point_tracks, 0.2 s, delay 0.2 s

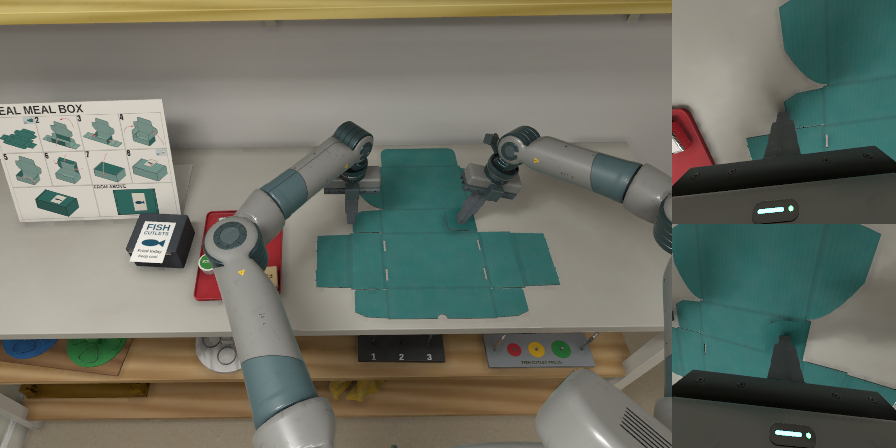R 321 -16 1202, -26 58 77, 97 16 21, 0. L 39 -16 1201, 2 60 80, 100 -1 -1, 0. Base. Camera 972, -1 -61 -80
0: (485.3, 186.3, 1.110)
1: (457.8, 215.9, 1.200)
2: (464.9, 217.2, 1.204)
10: (350.8, 185.2, 1.105)
11: (354.2, 216.7, 1.201)
12: (346.3, 216.8, 1.201)
base: (0.000, 0.000, 0.000)

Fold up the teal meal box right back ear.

0: (482.7, 191.2, 1.122)
1: (455.9, 220.4, 1.212)
2: (463.0, 221.6, 1.216)
10: (347.4, 189.8, 1.118)
11: (351.1, 220.6, 1.213)
12: (343.3, 220.7, 1.214)
base: (0.000, 0.000, 0.001)
